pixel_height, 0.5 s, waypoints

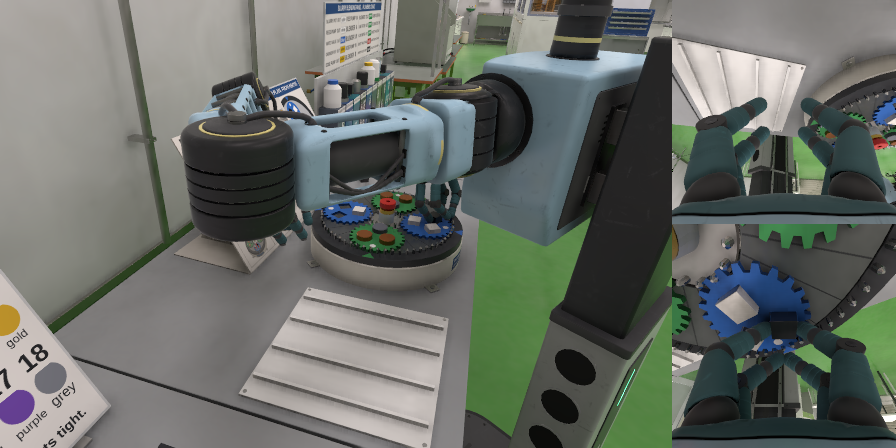R 239 410 831, 23 94 -24, 73 0 68, 22, tips 19 -19 131, 19 19 131, -19 6 127, -19 -7 127. L -61 348 640, 34 94 -4, 12 0 99, 34, tips 19 25 131, 19 -25 131, -19 -25 131, -19 25 131. Base. Camera 503, 1 47 88, 100 -3 0

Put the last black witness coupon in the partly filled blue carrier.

R441213093500500500512t500494500i500507500m500517503r500483503 L293226155500500500499t500501500i500500500m500500500r500500500 B500500500
